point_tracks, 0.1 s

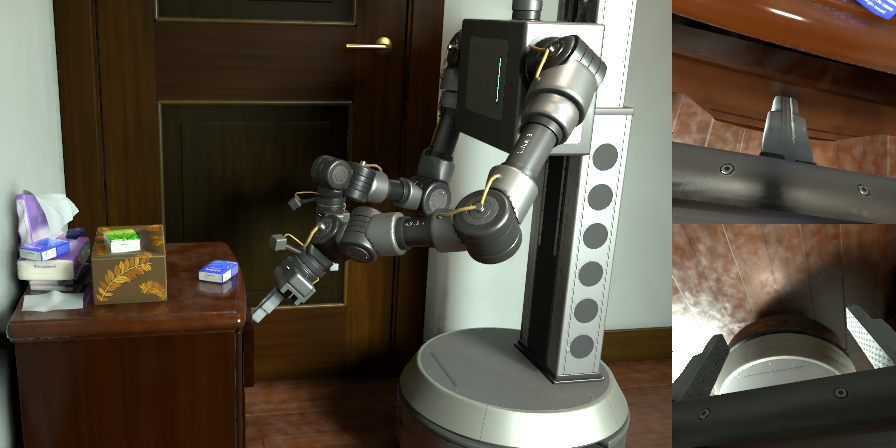R -17 80 1848, -3 96 27, -20 -27 94, 110. L -151 175 1487, -71 70 5, -19 -27 94, 0. Camera 1092, 3 -96 -27
0: (329.2, 208.0, 1.816)
1: (333.2, 265.0, 1.786)
2: (323.0, 248.3, 1.909)
10: (300.9, 270.1, 1.480)
11: (256.3, 311.4, 1.496)
12: (257.3, 315.3, 1.477)

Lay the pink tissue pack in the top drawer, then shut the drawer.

0: (329.2, 208.1, 1.816)
1: (333.1, 265.1, 1.787)
2: (322.9, 248.4, 1.909)
10: (293.8, 270.3, 1.478)
11: (249.0, 311.5, 1.494)
12: (249.9, 315.5, 1.475)
